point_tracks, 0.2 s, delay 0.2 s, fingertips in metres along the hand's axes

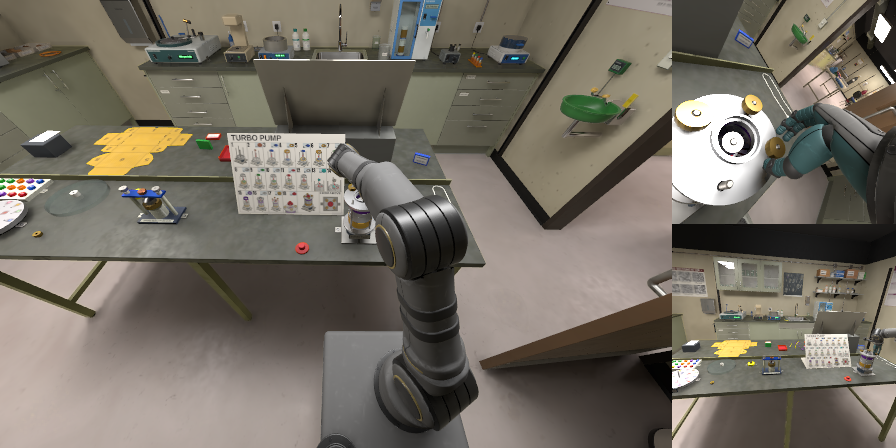R 122 -74 704, 5 63 78, 93 -32 20, 37, tips 13 14 104, 21 63 105, 5 63 105. Base. Head 0 50. Camera 687, 0 -64 -77
0: (377.6, 168.1, 0.611)
1: (365.8, 202.1, 0.698)
2: (381.9, 196.6, 0.710)
3 thumb: (0.013, 0.014, 0.104)
4 index: (0.021, 0.063, 0.105)
5 middle: (0.005, 0.063, 0.105)
base: (0.000, 0.000, 0.000)
head: (0.001, 0.872)

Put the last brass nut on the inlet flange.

0: (378.4, 160.3, 0.591)
1: (365.9, 196.4, 0.678)
2: (382.6, 190.5, 0.691)
4 index: (0.021, 0.064, 0.105)
5 middle: (0.005, 0.064, 0.105)
